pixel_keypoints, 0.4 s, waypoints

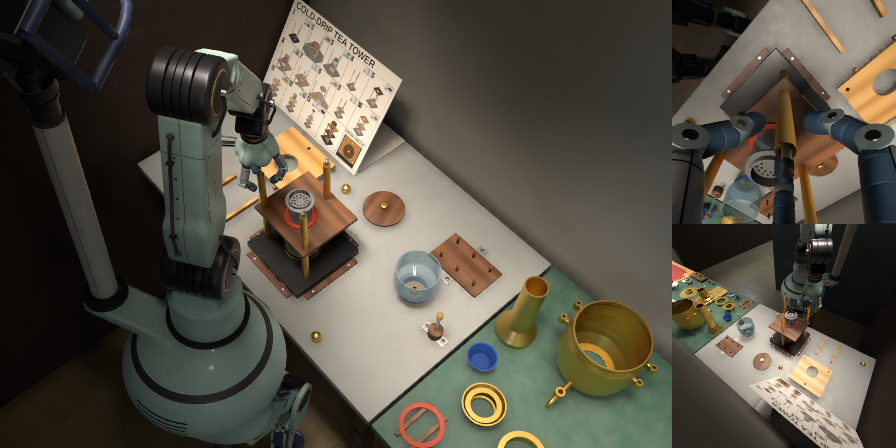R -168 -103 1593, -1 55 83, 55 -70 46, 38, tips 0 -27 146, 23 13 146, -23 14 146. Base. Camera 2256, 1 -56 -83

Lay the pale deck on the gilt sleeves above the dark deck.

R419362482415430481432401484t500500500i500500500m500500500 B500500500
